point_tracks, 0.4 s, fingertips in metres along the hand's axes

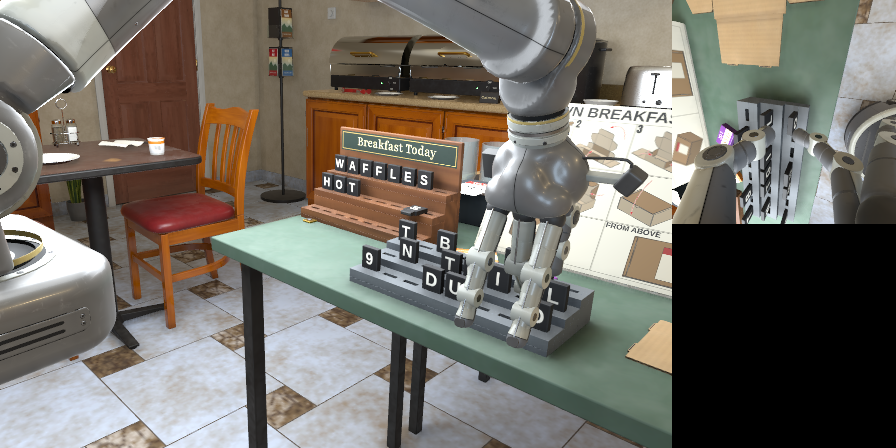R 248 57 651, 21 84 49, -67 50 -56, 23, tips 0 -24 176, 30 123 159, 0 22 178, -30 124 157. Base. Camera 340, 1 -96 -29
0: (539.0, 182.4, 0.591)
1: (549.8, 260.9, 0.662)
2: (533.7, 280.3, 0.639)
3 thumb: (0.000, -0.024, 0.176)
4 index: (0.030, 0.123, 0.159)
5 middle: (0.000, 0.022, 0.178)
6 ring: (-0.030, 0.124, 0.157)
base: (0.000, 0.000, 0.000)

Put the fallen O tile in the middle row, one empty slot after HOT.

0: (537.1, 192.2, 0.594)
1: (548.4, 269.2, 0.665)
2: (532.2, 288.9, 0.641)
4 index: (0.030, 0.125, 0.156)
